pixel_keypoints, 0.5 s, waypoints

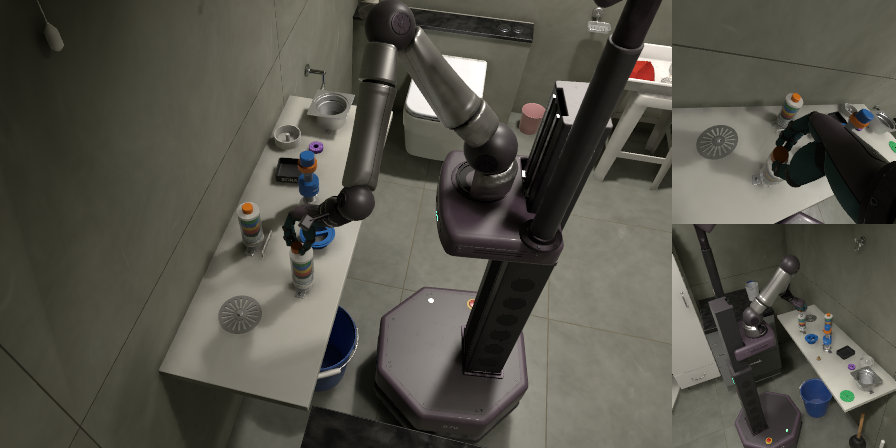R -90 49 1334, -22 75 62, -65 -59 48, 21, tips 15 29 124, 24 65 125, 7 65 125, -10 43 56, -22 42 51. Base. Camera 2070, 0 -63 -77

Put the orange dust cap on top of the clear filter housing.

R474468513468532515461522510t501506498i499496499m500496498r500500501l501499501 B500501500
